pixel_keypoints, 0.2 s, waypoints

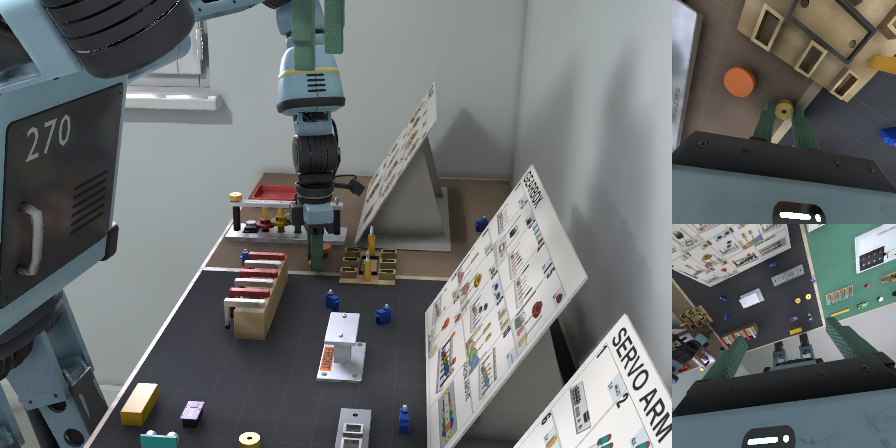R -17 -185 845, 0 94 35, -24 34 -91, 110. L -39 68 1486, -1 93 36, 21 35 -91, 24. Base. Camera 600, 0 -94 -35

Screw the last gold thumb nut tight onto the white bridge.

R483102500 L478462500480557503477546497
